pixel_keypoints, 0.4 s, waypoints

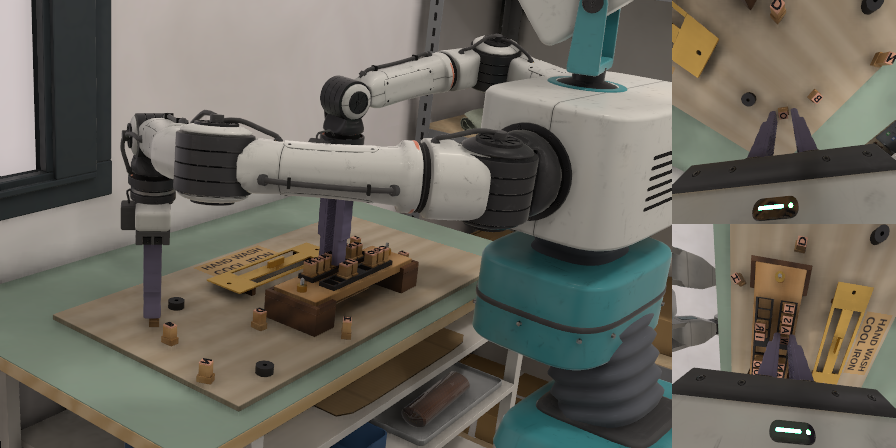R -6 50 1481, -8 94 32, -80 -26 55, 15. L -273 120 1353, -7 94 32, 18 33 -93, 27. Base. Camera 615, 8 -94 -32

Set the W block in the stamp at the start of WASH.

R501440500502549502489542499 L317511501 B500500500
